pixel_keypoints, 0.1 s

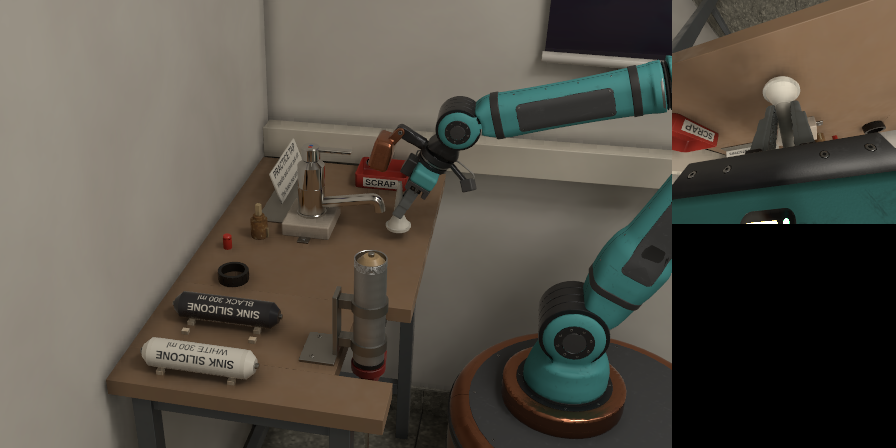R 132 -31 1770, -46 72 53, -25 47 -85, 19. Camera 891, 0 -88 -48

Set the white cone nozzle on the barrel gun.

R597392463566456463563467465
